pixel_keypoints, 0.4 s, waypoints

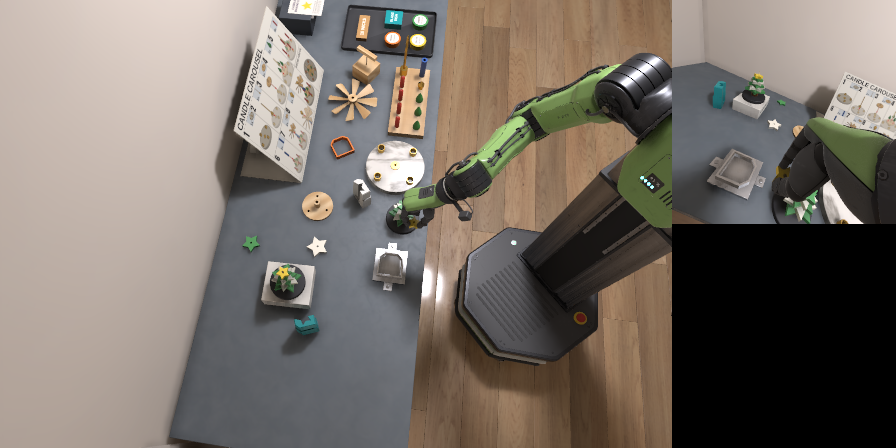R 200 -2 1296, -1 55 83, -98 -18 10, 7, tips 15 31 125, 16 60 126, 7 45 63, -10 43 56. Base. Camera 2164, -4 -37 -93

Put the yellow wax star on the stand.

R586418513580462514573457514t502519494i503482493m500500500r499500500
